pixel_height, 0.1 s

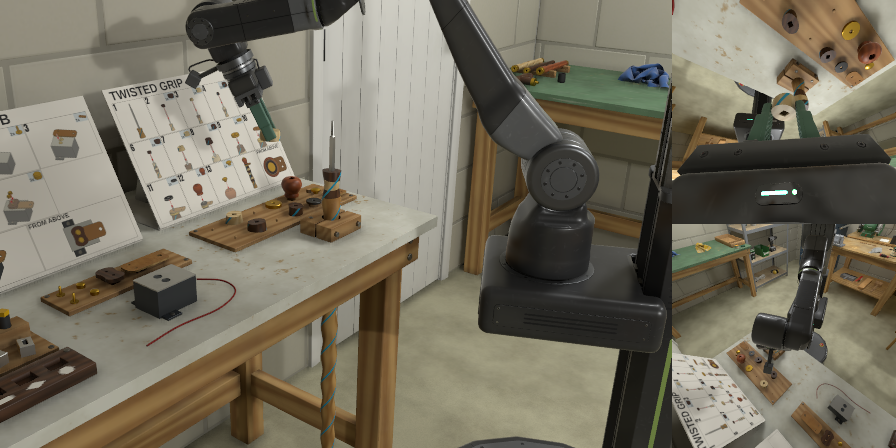R -119 380 1401, 42 91 2, -5 0 100, 30. Base. Camera 600, 1 37 93, 100 -2 0

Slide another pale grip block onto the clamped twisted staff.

R288112252499492499490 B500500500
